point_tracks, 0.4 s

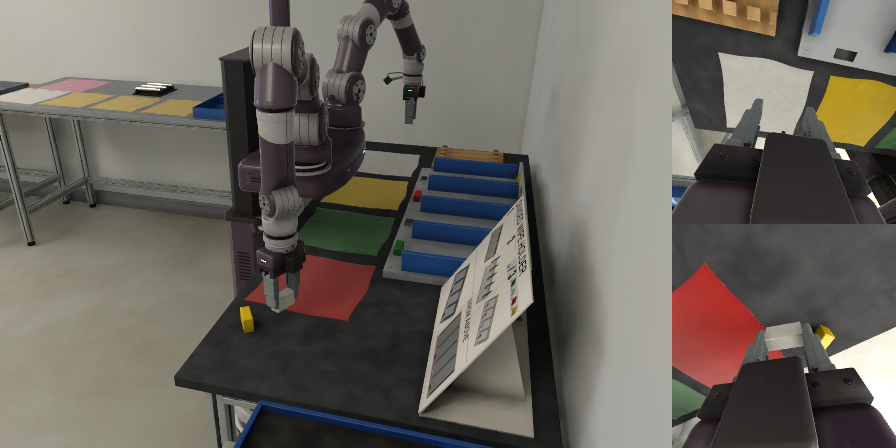R -113 153 1192, -1 90 44, -64 33 -69, 49. L 264 -377 1998, 0 90 44, -26 43 -87, 58. Base. Camera 1567, 0 -90 -44
0: (280.0, 245.5, 1.139)
1: (293.1, 288.5, 1.215)
2: (270.1, 302.2, 1.168)
10: (411.4, 83.0, 1.945)
11: (407.7, 120.0, 1.964)
12: (411.0, 114.2, 2.032)
base: (0.000, 0.000, 0.000)

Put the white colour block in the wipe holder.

0: (287.8, 234.4, 1.135)
1: (298.6, 278.8, 1.209)
2: (279.8, 290.6, 1.168)
10: (411.5, 83.0, 1.945)
11: (407.7, 120.0, 1.964)
12: (411.0, 114.2, 2.032)
